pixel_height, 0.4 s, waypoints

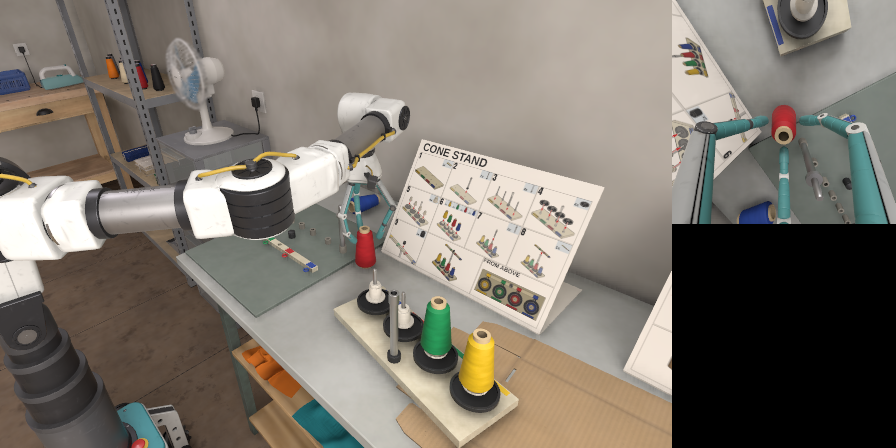R 35 538 878, 0 100 0, -95 0 30, 54, tips 0 -34 199, 29 17 199, -29 17 199. Base. Camera 630, -3 50 87, 100 6 0

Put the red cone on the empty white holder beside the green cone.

R363232092500500500480t500508500i493496500m508495500 B500500500
